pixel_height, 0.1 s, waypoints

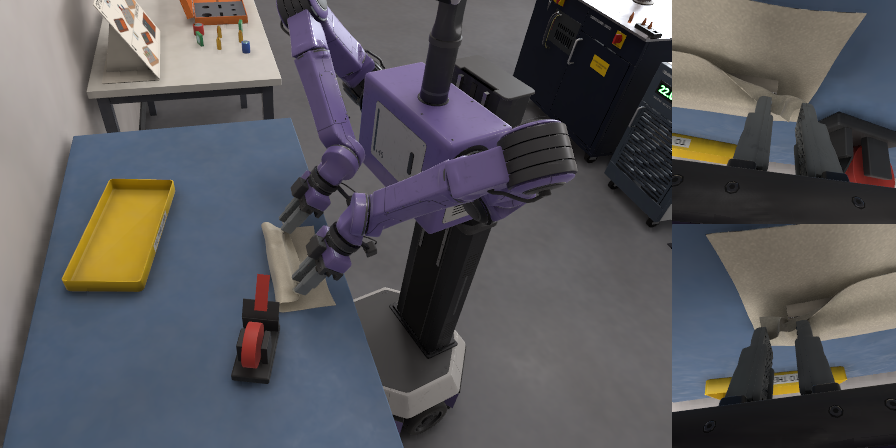R -71 794 852, -57 81 -13, 22 0 -98, 24. L -30 795 674, -57 81 -13, 22 0 -98, 24. Base. Camera 844, 4 68 73, 100 -5 0

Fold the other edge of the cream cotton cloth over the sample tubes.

R287217065500500500500 L301277064 B500500500
